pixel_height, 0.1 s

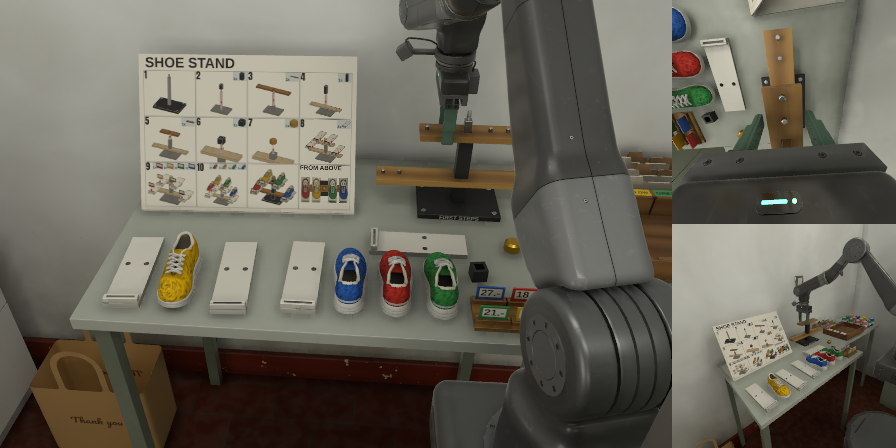R 204 519 994, 0 100 1, 7 -1 100, 59. Base. Camera 687, 0 60 80, 100 0 0

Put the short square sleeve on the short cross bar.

R446119186500500500500 B500500500
